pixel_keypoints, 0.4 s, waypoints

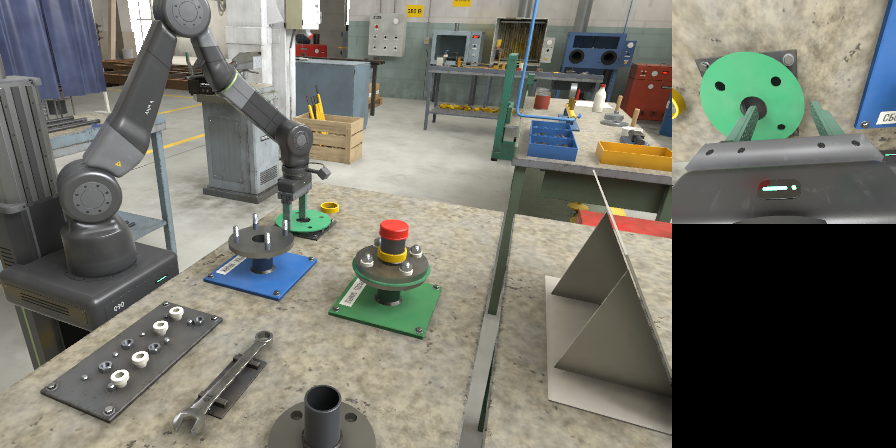R -110 -13 1227, -3 92 40, -38 36 -85, 76. Base. Camera 523, 3 -92 -40

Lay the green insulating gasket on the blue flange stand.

R459434504467488504451507504 B500500500
